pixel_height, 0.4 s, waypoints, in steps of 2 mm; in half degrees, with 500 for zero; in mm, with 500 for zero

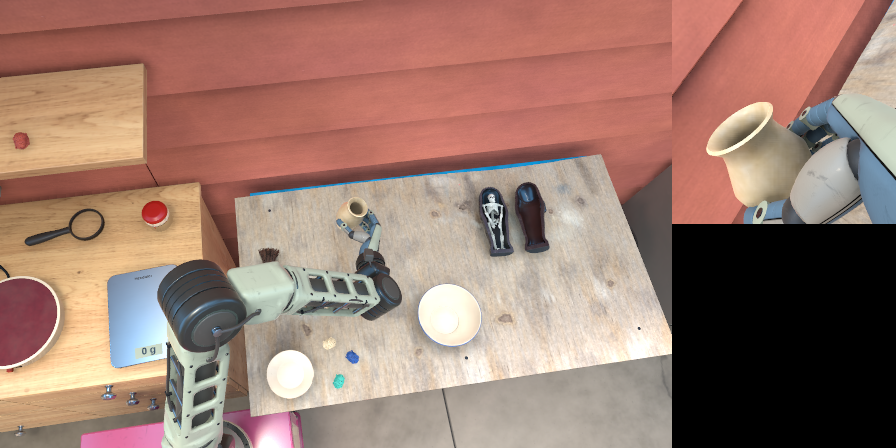R 53 1117 503, -69 13 71, 71 26 65, 52, tips 14 9 105, 18 74 105, 3 73 105, -11 71 102, -23 69 92. Camera 2026, 2 92 40, 100 -2 0

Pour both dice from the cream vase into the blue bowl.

R369232459499521529485t502544484i500472496m501486497r501494499l500500500
